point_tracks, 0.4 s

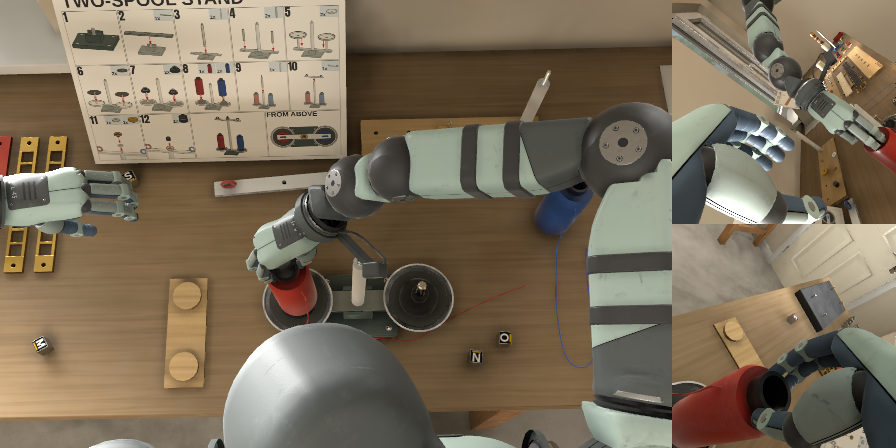R -64 56 1000, 1 34 94, -96 27 -8, 25, tips 12 22 104, 20 60 106, 5 59 105, -8 36 47. L -253 -4 855, 42 22 88, -88 34 33, 45, tips 13 -11 105, 18 -68 106, 3 -68 106, -10 -69 102. Base. Camera 1935, -1 -35 -94
0: (278.0, 236.1, 0.887)
1: (302.6, 261.5, 1.002)
2: (268.9, 270.9, 0.998)
3: (0.012, 0.022, 0.104)
4: (0.020, 0.060, 0.106)
5: (0.005, 0.059, 0.105)
6: (-0.008, 0.036, 0.047)
10: (23.2, 192.1, 0.749)
11: (84.7, 229.7, 0.866)
12: (130.3, 209.5, 0.844)
13: (0.013, -0.011, 0.105)
14: (0.018, -0.068, 0.106)
15: (0.003, -0.068, 0.106)
16: (-0.010, -0.069, 0.102)
base: (0.000, 0.000, 0.000)

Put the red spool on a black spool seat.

0: (278.6, 236.8, 0.888)
1: (304.0, 262.0, 1.002)
2: (268.6, 271.9, 0.998)
3: (0.012, 0.020, 0.103)
4: (0.020, 0.061, 0.106)
5: (0.005, 0.060, 0.105)
10: (23.1, 192.2, 0.749)
11: (84.4, 229.8, 0.866)
12: (130.3, 209.4, 0.844)
13: (0.013, -0.010, 0.105)
